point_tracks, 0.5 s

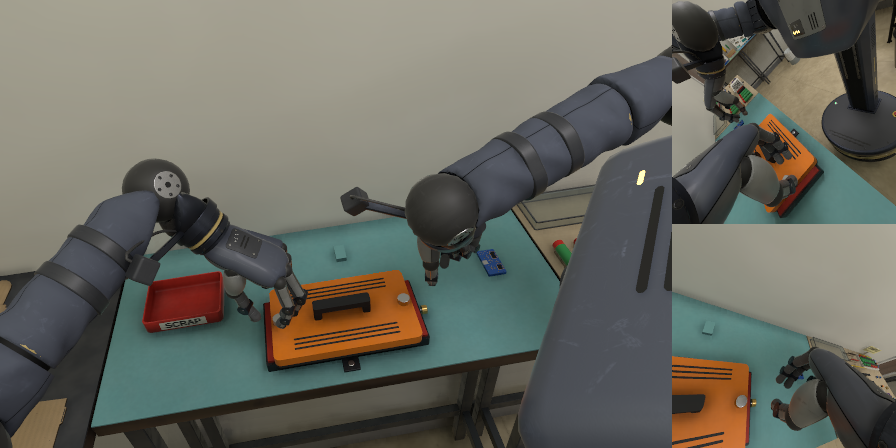R 142 64 706, 6 75 65, 36 -63 69, 22, tips 15 29 123, 23 66 125, 6 66 125, -10 40 65, -21 39 59. L -91 122 668, 7 76 65, -99 -3 14, 23, tips 16 -28 123, 23 -66 125, 6 -67 125, -10 -40 65, -22 -39 59. Base. Camera 608, -6 -76 -65
0: (441.1, 202.1, 0.627)
1: (431.3, 278.2, 0.691)
2: (437.7, 257.8, 0.720)
3: (0.015, 0.029, 0.123)
4: (0.023, 0.066, 0.125)
5: (0.006, 0.066, 0.125)
6: (-0.010, 0.040, 0.065)
7: (-0.021, 0.039, 0.059)
10: (251.6, 249.2, 0.590)
11: (252.1, 312.7, 0.671)
12: (282.9, 314.4, 0.665)
13: (0.016, -0.028, 0.123)
14: (0.023, -0.066, 0.125)
15: (0.006, -0.067, 0.125)
16: (-0.010, -0.040, 0.065)
17: (-0.022, -0.039, 0.059)
base: (0.000, 0.000, 0.000)

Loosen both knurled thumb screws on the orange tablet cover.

0: (409.7, 217.0, 0.634)
1: (395.3, 289.5, 0.701)
2: (418.0, 272.0, 0.724)
3: (0.015, 0.025, 0.124)
4: (0.023, 0.069, 0.125)
5: (0.006, 0.069, 0.126)
6: (-0.010, 0.040, 0.066)
10: (259.9, 243.8, 0.619)
11: (263.2, 297.0, 0.711)
12: (285.2, 314.6, 0.684)
13: (0.015, -0.025, 0.124)
14: (0.023, -0.069, 0.125)
15: (0.006, -0.069, 0.126)
16: (-0.010, -0.040, 0.066)
17: (-0.022, -0.039, 0.060)
